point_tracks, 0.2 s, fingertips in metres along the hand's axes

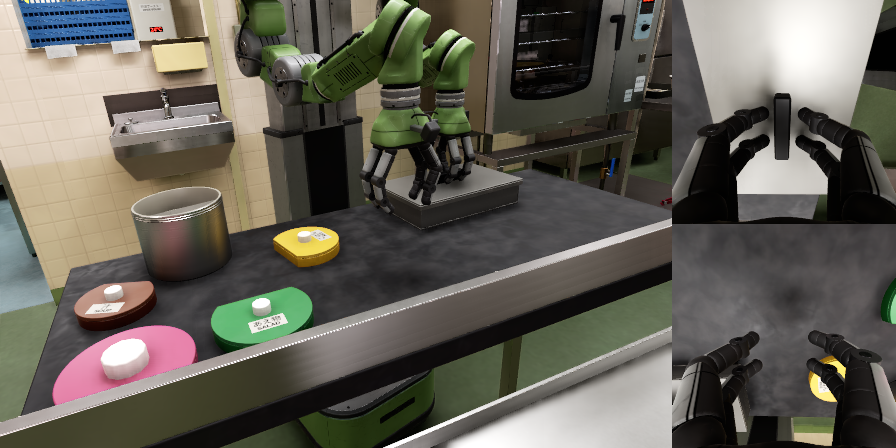R 109 -42 726, 7 92 39, -90 23 -37, 54, tips 19 -35 147, 18 35 146, -18 35 147, -18 -35 147. L 251 -115 989, 6 92 39, -42 -33 84, 32, tips 19 23 146, 18 -25 147, -18 -25 146, -18 22 146. Base. Camera 376, -7 -92 -39
0: (399.8, 124.7, 0.679)
1: (419.4, 192.9, 0.740)
2: (381.7, 202.1, 0.712)
3 thumb: (0.019, -0.035, 0.147)
4 index: (0.018, 0.035, 0.146)
5 middle: (-0.018, 0.035, 0.147)
6 ring: (-0.018, -0.035, 0.147)
10: (448.1, 118.8, 0.943)
11: (438.9, 169.8, 1.011)
12: (453.5, 175.1, 0.968)
13 thumb: (0.019, 0.023, 0.146)
14 index: (0.018, -0.025, 0.147)
15 middle: (-0.018, -0.025, 0.146)
16 ring: (-0.018, 0.022, 0.146)
base: (0.000, 0.000, 0.000)

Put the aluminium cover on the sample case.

0: (399.9, 124.7, 0.679)
1: (419.5, 192.8, 0.740)
2: (381.7, 202.1, 0.712)
4 index: (0.018, 0.035, 0.147)
5 middle: (-0.018, 0.036, 0.147)
6 ring: (-0.018, -0.036, 0.147)
10: (447.9, 113.4, 0.938)
11: (439.0, 165.1, 1.006)
12: (453.1, 170.0, 0.964)
14 index: (0.018, -0.023, 0.147)
15 middle: (-0.018, -0.022, 0.146)
16 ring: (-0.018, 0.024, 0.146)
